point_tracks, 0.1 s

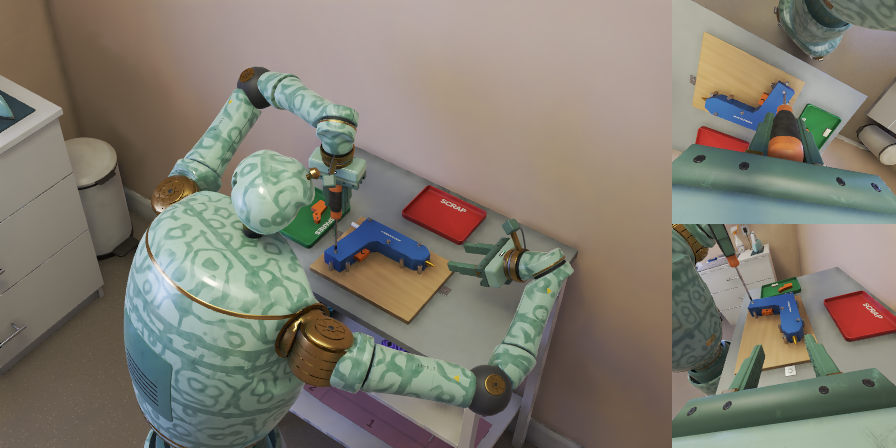R 268 71 1914, -73 -9 67, 59 -56 58, 56. L 2 -47 1914, -1 71 70, -91 -29 29, 29. Base. Camera 1514, 0 -71 -70
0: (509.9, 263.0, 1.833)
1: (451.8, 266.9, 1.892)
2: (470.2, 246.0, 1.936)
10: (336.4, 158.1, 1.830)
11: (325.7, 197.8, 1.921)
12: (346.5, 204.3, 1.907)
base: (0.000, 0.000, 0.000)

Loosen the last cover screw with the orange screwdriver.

0: (509.8, 263.1, 1.834)
1: (451.7, 267.0, 1.892)
2: (470.1, 246.1, 1.936)
10: (336.9, 158.8, 1.828)
11: (334.0, 199.2, 1.918)
12: (339.6, 204.4, 1.907)
